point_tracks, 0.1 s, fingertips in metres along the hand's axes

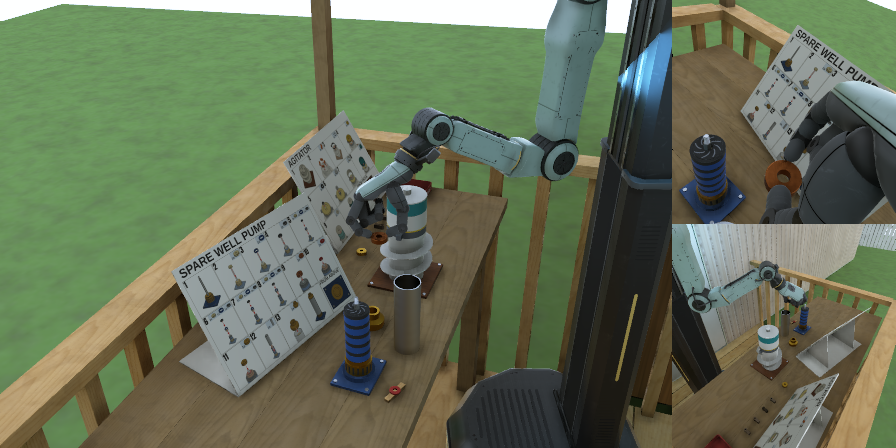R 91 30 1391, 5 99 13, -100 4 3, 17, tips 22 31 129, 23 79 131, 8 54 76, -13 52 67. Base. Camera 994, -4 -87 -50
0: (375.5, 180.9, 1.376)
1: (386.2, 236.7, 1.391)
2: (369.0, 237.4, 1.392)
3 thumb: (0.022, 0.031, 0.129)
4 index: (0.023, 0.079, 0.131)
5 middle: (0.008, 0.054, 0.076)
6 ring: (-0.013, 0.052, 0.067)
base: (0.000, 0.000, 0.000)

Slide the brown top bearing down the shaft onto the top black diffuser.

0: (367.2, 194.3, 1.336)
1: (373.5, 251.9, 1.351)
2: (363.1, 252.0, 1.352)
3 thumb: (0.022, 0.038, 0.126)
4 index: (0.024, 0.071, 0.127)
5 middle: (0.008, 0.053, 0.076)
